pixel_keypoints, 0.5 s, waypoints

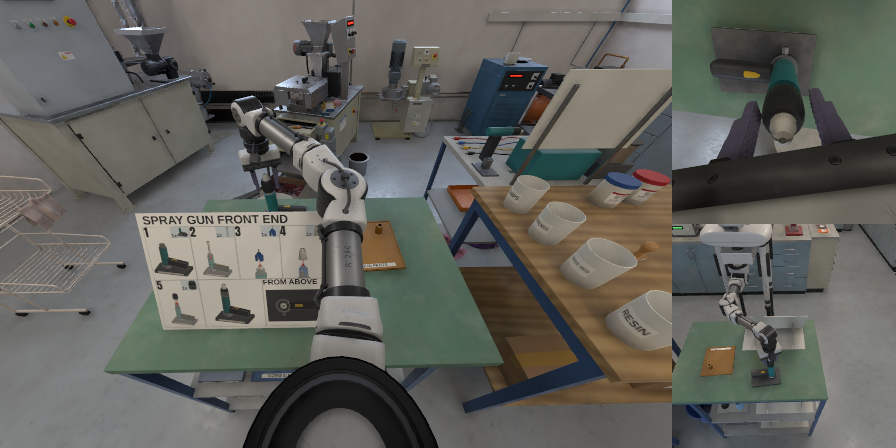R -224 -128 733, 1 72 69, -92 28 -28, 50. Base. Camera 594, 0 -71 -71

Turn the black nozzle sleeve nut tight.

R422389500439439491423441509
